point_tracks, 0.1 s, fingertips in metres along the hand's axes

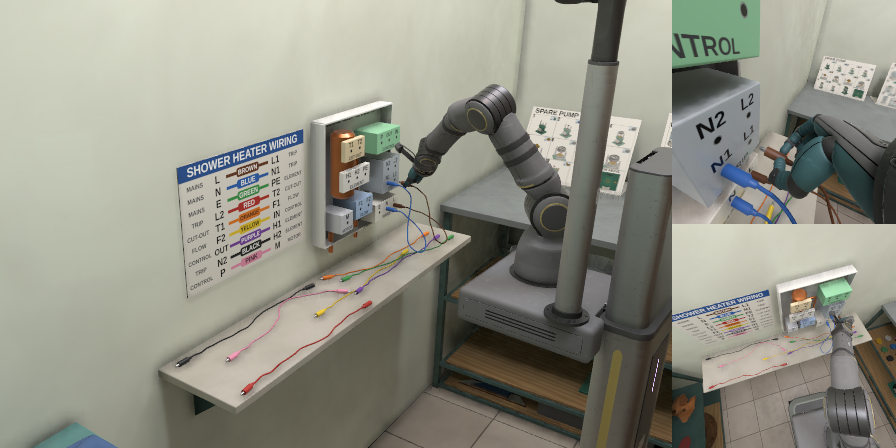R 207 -111 1970, -49 63 61, 58 -29 76, 2, tips 14 29 91, 15 48 92, 5 38 53. Base. Camera 835, 1 -93 -37
0: (430.1, 156.2, 1.898)
1: (404.5, 185.6, 1.962)
2: (408.2, 183.8, 1.979)
3 thumb: (0.014, 0.029, 0.091)
4 index: (0.015, 0.048, 0.092)
5 middle: (0.005, 0.038, 0.053)
base: (0.000, 0.000, 0.000)

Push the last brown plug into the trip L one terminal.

0: (427.4, 154.1, 1.900)
1: (402.0, 183.6, 1.964)
2: (405.3, 181.9, 1.979)
3 thumb: (0.015, 0.035, 0.088)
4 index: (0.016, 0.041, 0.089)
5 middle: (0.006, 0.037, 0.053)
